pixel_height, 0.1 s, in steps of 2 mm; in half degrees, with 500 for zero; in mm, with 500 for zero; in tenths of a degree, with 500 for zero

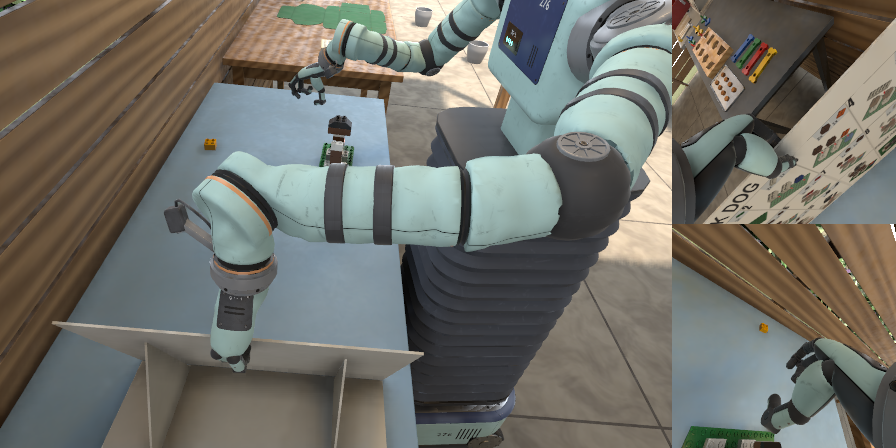R -31 505 1068, 0 100 0, -86 0 51, 26, tips 13 13 90, 13 66 91, 5 37 62. L -77 456 311, 2 91 42, 5 -42 90, 0, tips 12 -36 103, 14 -46 104, 3 -46 105. Base. Camera 1448, 6 65 76, 100 -9 0

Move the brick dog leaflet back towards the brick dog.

R306101472500500500499t500499500i500499500m500500500 L240327500494500500500t503476487i503516493m501510495 B500500500
